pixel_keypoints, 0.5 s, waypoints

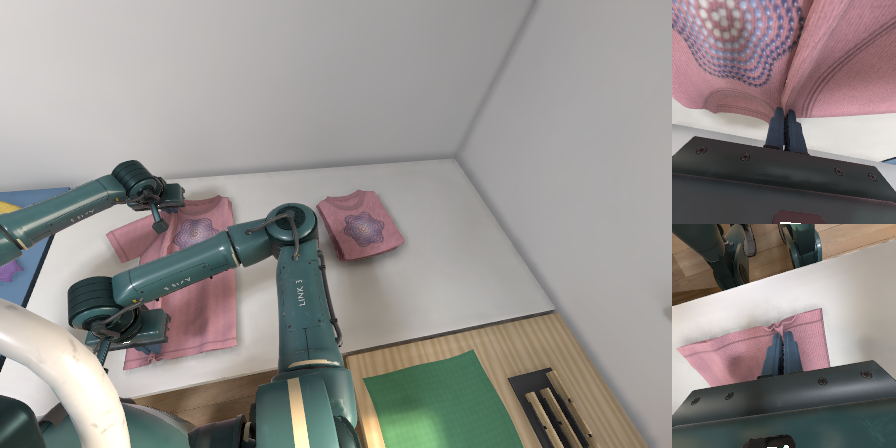R -362 243 606, -8 62 78, -98 10 -18, 3. L -436 -40 817, -15 23 96, -98 11 -18, 4. Base. Camera 1444, 10 -61 -78

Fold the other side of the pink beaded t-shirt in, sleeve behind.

R288641468324675473315677475 L318440473336465480343464477 B500500500
